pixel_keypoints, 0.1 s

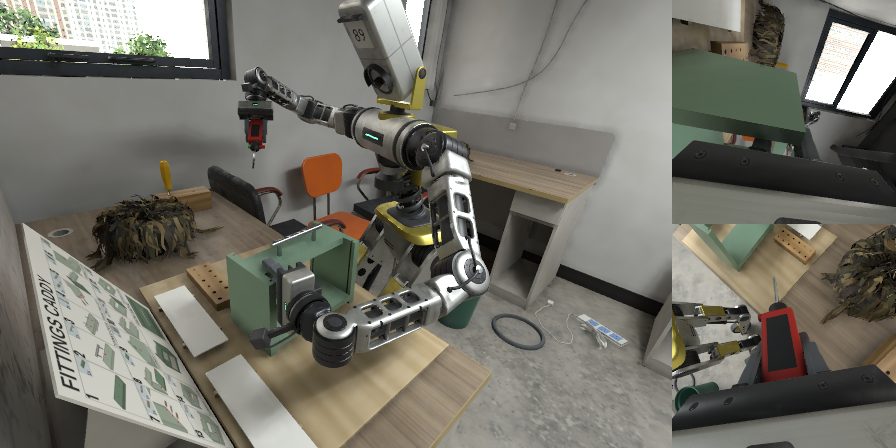R -262 -279 1090, 3 99 -12, -99 2 -13, 42. L -127 91 638, -60 -38 71, 7 -90 -43, 24. Base. Camera 533, 6 -90 -43

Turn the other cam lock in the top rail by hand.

R420320500428372499412371500 L466620499433563508433575492 B500500500
